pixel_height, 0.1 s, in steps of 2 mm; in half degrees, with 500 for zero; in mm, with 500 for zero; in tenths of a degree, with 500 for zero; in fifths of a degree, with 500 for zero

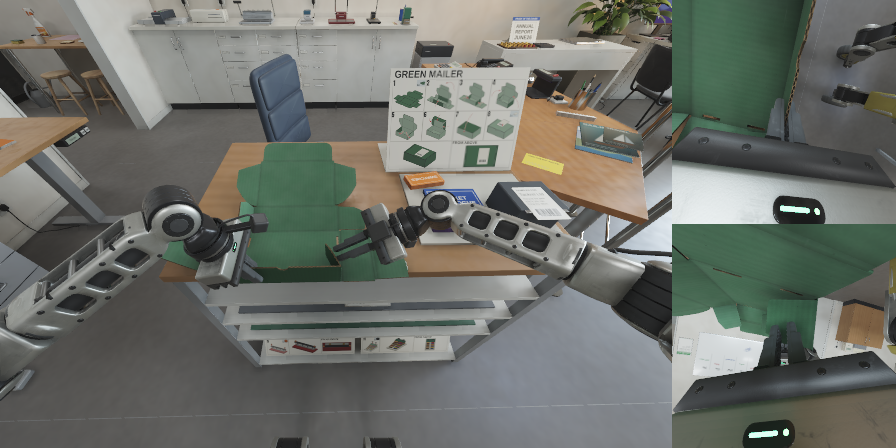R 11 407 300, -87 49 -10, 32 38 -87, 10. L -162 425 256, 28 95 11, 2 11 -99, 2. Base. Head 0 47. Camera 1328, 0 73 68, 100 0 0

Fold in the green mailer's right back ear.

R356242465468530500522 L255274451499500501498 B500500500 E500500
